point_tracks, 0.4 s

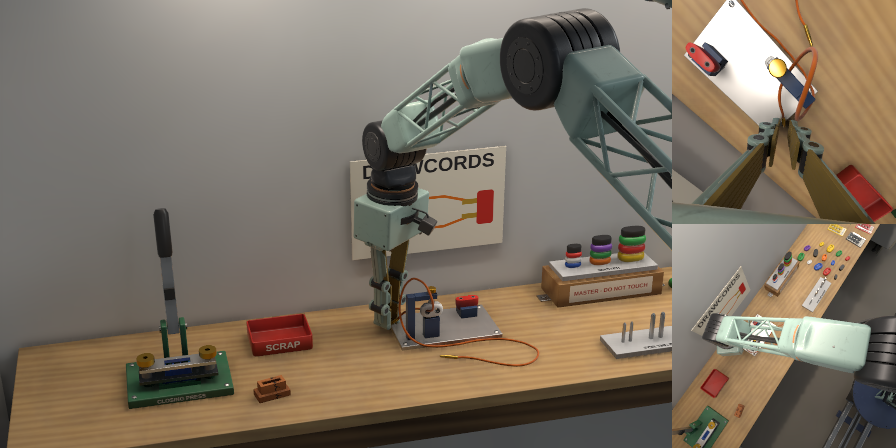R 95 164 1975, -1 90 44, -64 33 -69, 16. Camera 1846, -3 -91 -41
0: (388.7, 254.5, 1.922)
1: (392.3, 308.0, 1.987)
2: (380.4, 315.6, 1.963)

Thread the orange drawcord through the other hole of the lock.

0: (394.0, 229.3, 1.893)
1: (394.0, 282.7, 1.963)
2: (382.1, 290.2, 1.939)
